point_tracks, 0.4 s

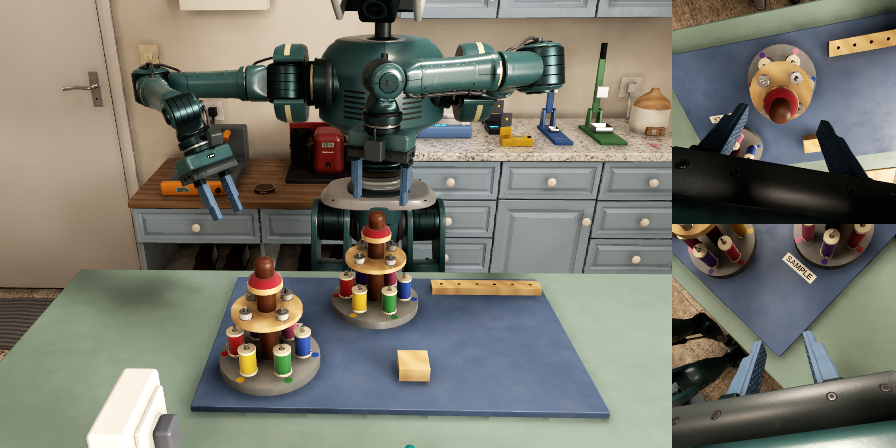R -216 -28 1152, 39 92 11, -60 34 -72, 43. L 81 -54 1068, 1 91 42, 91 17 -38, 79. Base. Camera 643, -1 -91 -42
0: (200.3, 152.2, 1.138)
1: (237.0, 203.7, 1.174)
2: (213.4, 214.2, 1.129)
10: (381.0, 129.4, 1.018)
11: (405.2, 197.5, 1.050)
12: (354.4, 189.5, 1.087)
base: (0.000, 0.000, 0.000)

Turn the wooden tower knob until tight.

0: (200.4, 152.1, 1.138)
1: (237.1, 203.6, 1.174)
2: (213.5, 214.1, 1.128)
10: (414.3, 104.6, 1.039)
11: (437.3, 172.1, 1.071)
12: (386.0, 165.0, 1.109)
